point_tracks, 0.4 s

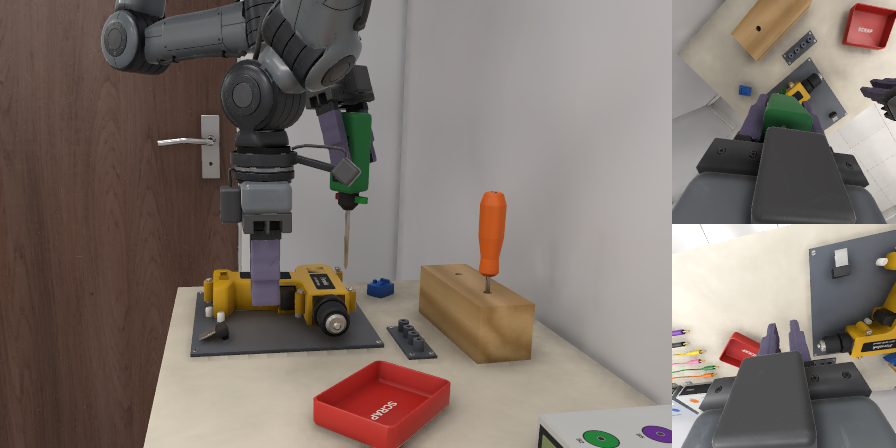R -78 72 691, -2 98 19, -18 -19 96, 18. L 24 -92 868, 22 97 -2, -63 13 -76, 46. Base. Camera 297, 2 -98 -19
0: (263.3, 180.1, 0.668)
1: (265.2, 294.6, 0.672)
2: (262.6, 284.5, 0.709)
10: (333.0, 70.6, 0.870)
11: (337.2, 156.8, 0.843)
12: (366.7, 154.4, 0.893)
base: (0.000, 0.000, 0.000)

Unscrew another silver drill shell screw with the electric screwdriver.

0: (263.5, 180.3, 0.668)
1: (265.4, 294.8, 0.672)
2: (262.8, 284.7, 0.709)
10: (338.5, 74.0, 0.831)
11: (345.3, 164.1, 0.807)
12: (371.5, 161.7, 0.851)
